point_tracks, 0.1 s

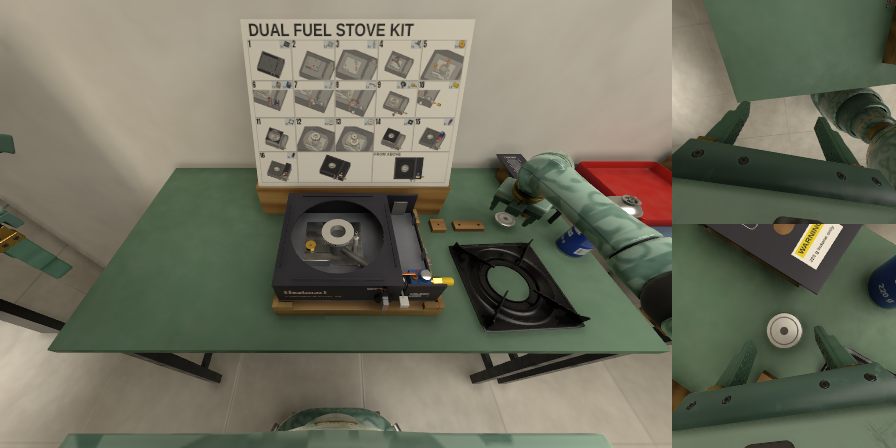R 492 -29 674, 30 37 88, 70 54 -46, 78. L -431 48 339, 0 65 76, 94 26 -23, 87. Base. Head 0 50. Camera 546, 0 -64 -76
0: (526.2, 192.2, 0.568)
1: (491.2, 204.0, 0.696)
2: (527.3, 222.0, 0.651)
10: (-79.3, 194.7, 0.247)
11: (58.2, 268.2, 0.327)
12: (9.5, 245.9, 0.351)
base: (0.000, 0.000, 0.000)
head: (0.000, 0.870)

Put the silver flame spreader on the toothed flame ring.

0: (522.7, 196.1, 0.585)
1: (489.2, 206.9, 0.713)
2: (524.3, 224.6, 0.668)
10: (-79.2, 194.7, 0.248)
11: (58.2, 268.2, 0.327)
12: (9.6, 245.9, 0.351)
